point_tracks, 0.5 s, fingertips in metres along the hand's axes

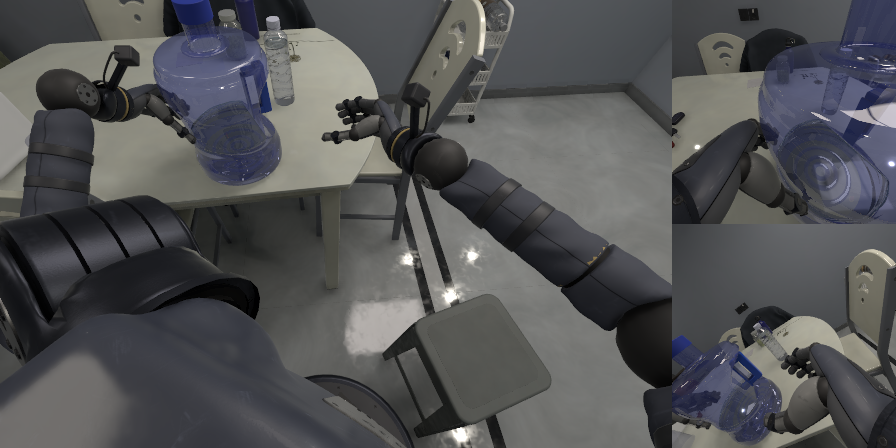R 1 -188 567, -90 -6 43, 31 -79 53, 67, tips 15 6 125, 21 88 126, 4 88 125, -12 89 122, -28 90 109. L -321 -221 667, 52 32 79, 33 78 -53, 94, tips 15 6 125, 15 -107 123, 3 -100 125, -12 -99 121, -28 -99 105. Camera 1315, 0 -57 -82
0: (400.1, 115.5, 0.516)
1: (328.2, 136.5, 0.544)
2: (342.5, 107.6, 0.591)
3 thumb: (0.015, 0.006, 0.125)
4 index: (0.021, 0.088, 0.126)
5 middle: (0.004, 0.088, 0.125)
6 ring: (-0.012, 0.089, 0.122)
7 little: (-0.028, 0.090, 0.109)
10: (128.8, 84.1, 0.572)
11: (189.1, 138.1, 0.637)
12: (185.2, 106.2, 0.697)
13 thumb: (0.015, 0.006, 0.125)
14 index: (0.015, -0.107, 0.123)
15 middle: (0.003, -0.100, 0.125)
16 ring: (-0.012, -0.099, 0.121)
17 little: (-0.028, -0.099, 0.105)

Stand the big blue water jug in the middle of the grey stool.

0: (401.2, 115.7, 0.516)
1: (329.3, 136.6, 0.544)
2: (343.5, 107.7, 0.591)
6 ring: (-0.012, 0.088, 0.122)
10: (136.2, 82.7, 0.576)
11: (193.6, 133.9, 0.644)
12: (192.5, 109.6, 0.692)
13 thumb: (0.015, -0.008, 0.127)
14 index: (0.020, -0.092, 0.127)
15 middle: (0.004, -0.095, 0.125)
16 ring: (-0.012, -0.100, 0.121)
